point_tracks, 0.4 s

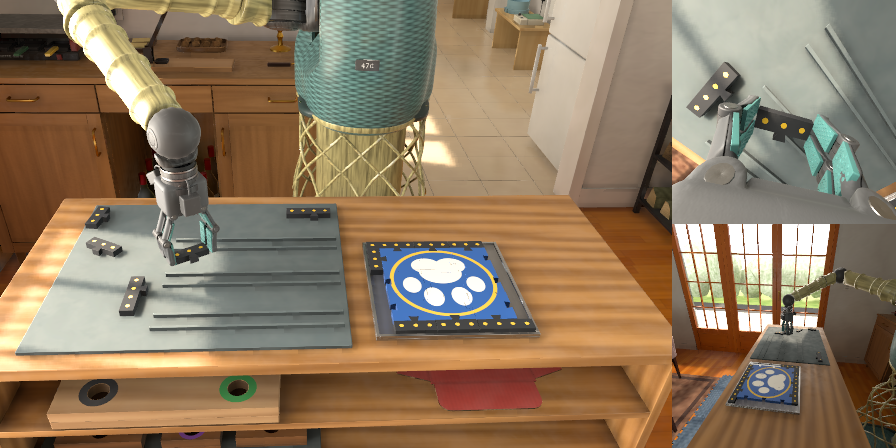R -279 42 1128, -3 85 53, 82 -28 50, 69. Base. Camera 725, 2 -84 -53
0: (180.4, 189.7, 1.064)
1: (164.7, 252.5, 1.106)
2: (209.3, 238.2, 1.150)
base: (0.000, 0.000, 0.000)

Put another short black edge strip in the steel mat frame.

0: (236.2, 192.5, 1.060)
1: (223.6, 256.9, 1.099)
2: (256.2, 239.1, 1.151)
base: (0.000, 0.000, 0.001)
